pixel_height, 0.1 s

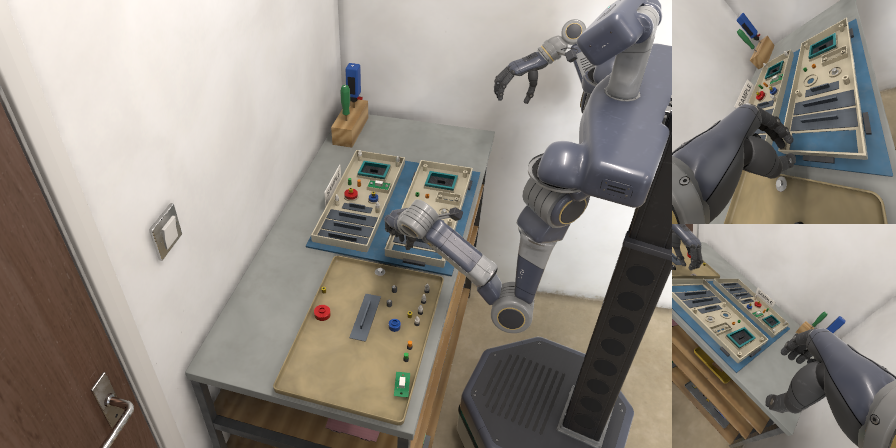R 475 997 1657, -21 97 -14, -98 -21 0, 66, tips 14 6 125, 21 87 126, 4 87 125, -12 88 122, -28 89 109. L 126 1139 1208, -1 99 11, 20 11 -97, 14, tips 14 -32 125, 23 -61 126, 6 -61 125, -10 -41 66, -21 -39 60. Base. Camera 1228, -3 66 75, 100 5 0

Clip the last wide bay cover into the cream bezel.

R513096231500500500501t500500500i500500500m500500500r500501500l501501500 L400248089500482500500t500500500i500499500m500500500r500500500l499500499 B500500500
